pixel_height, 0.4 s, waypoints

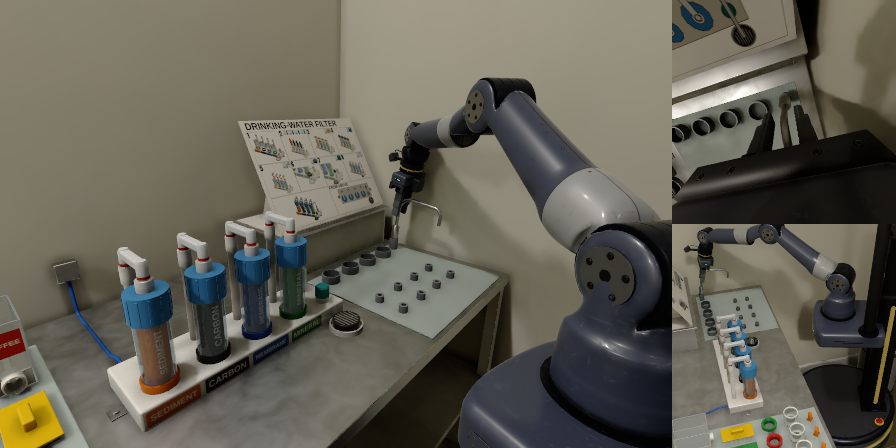R 192 293 1048, -16 97 16, 68 -1 74, 30. Base. Camera 418, 0 31 95, 100 -1 0

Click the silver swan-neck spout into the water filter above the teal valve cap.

R398210122500500500470 B500500500
